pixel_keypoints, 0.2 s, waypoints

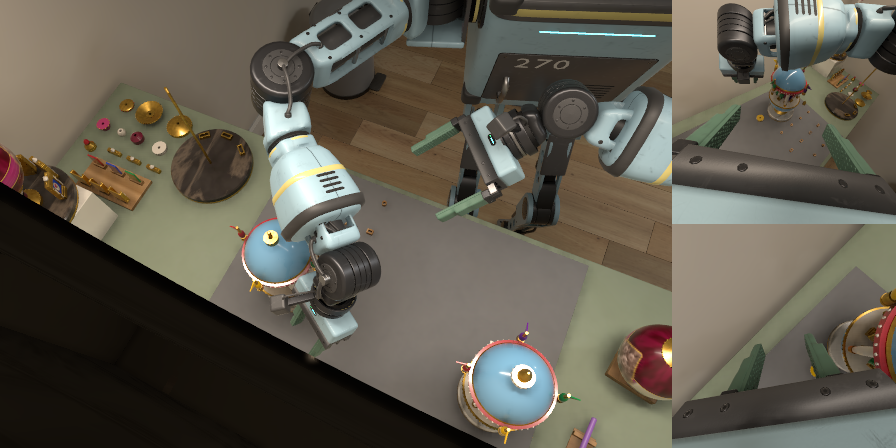R -50 189 889, -32 59 74, -51 -76 39, 54. L 147 -66 794, -79 43 43, -24 -87 42, 110. Base. Camera 1051, -9 -41 -91

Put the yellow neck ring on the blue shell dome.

R516624565495697555479642554 L668374500582381500609488499 B500500500
